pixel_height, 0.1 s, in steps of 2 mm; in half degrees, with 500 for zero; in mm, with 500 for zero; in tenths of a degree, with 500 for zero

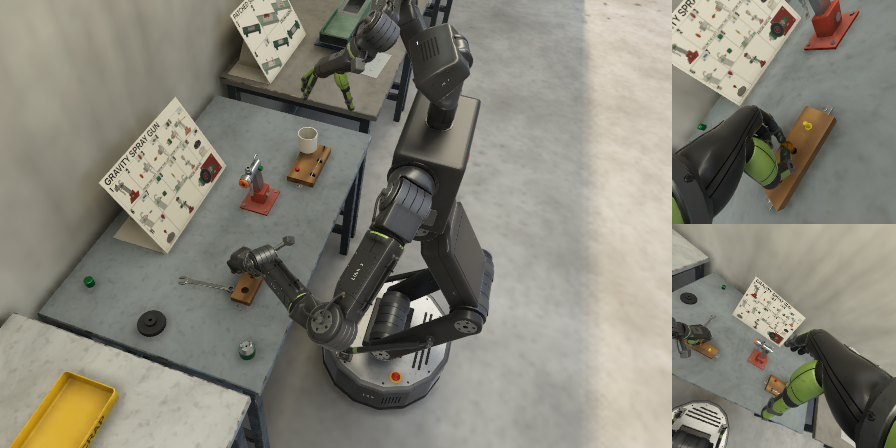R 23 744 1008, 0 100 0, -95 0 31, 96, tips 15 -12 123, 21 106 124, 4 106 125, -13 107 122, -28 104 102. L -184 1242 829, 2 100 1, 68 0 -73, 2, tips 18 -34 106, 18 -57 108, 7 -45 63, -10 -42 56, -22 -42 51. Base. Camera 2042, 4 77 64, 100 -6 0

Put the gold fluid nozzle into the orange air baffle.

R327099649500500500500 L248267407503493491498t501488494i503513492m500501501r500499499l500500500 B500500500
